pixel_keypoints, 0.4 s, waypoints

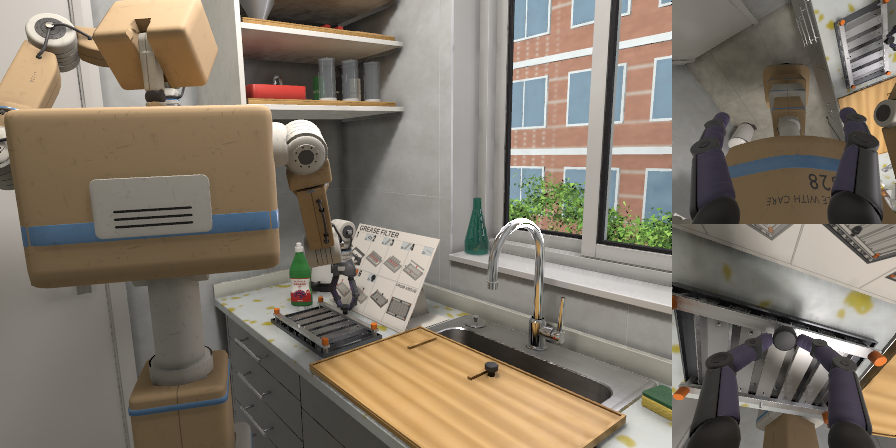R 27 251 1405, 4 99 16, 74 8 -67, 26, tips 0 -21 146, 0 22 147. L -411 -134 1145, 4 98 17, 98 -7 19, 126, tips 0 75 146, 0 -74 147. Base. Camera 552, -4 -98 -17

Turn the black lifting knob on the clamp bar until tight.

R506557498499612488516611509t500496500i500503499 L334349500368418500309422500 B500500500
